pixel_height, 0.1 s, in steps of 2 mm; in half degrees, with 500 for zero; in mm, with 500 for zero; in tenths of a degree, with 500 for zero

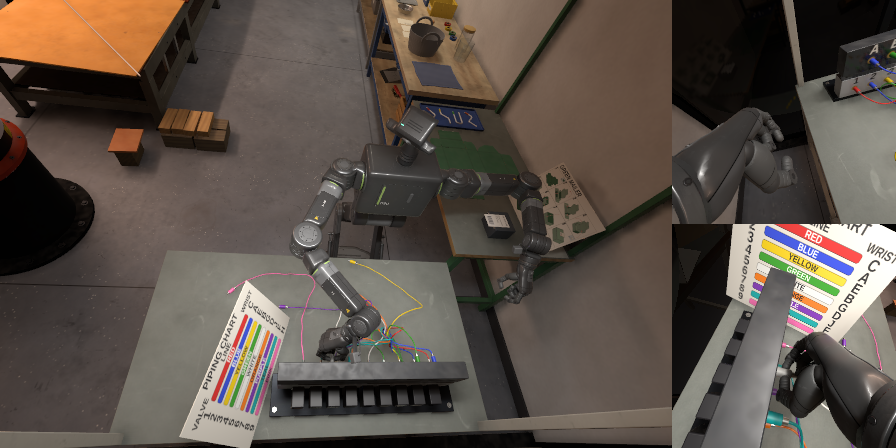R 150 1060 201, 18 92 -36, -96 24 14, 1, tips 14 34 106, 18 56 108, 7 45 62, -10 43 56, -22 42 51. L 788 1002 445, -35 93 -7, -21 0 98, 15, tips 17 -26 106, 17 -67 108, 7 -44 74, -10 -41 66, -22 -40 59. Base. Camera 2057, 12 81 57, 99 -15 0

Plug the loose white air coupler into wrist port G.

R331361498499500500499t506516492i504484489m500500500r500500500l500500500 L501292527500500500501t500500500i500500500m500500499r500500500l500500500 B500500500
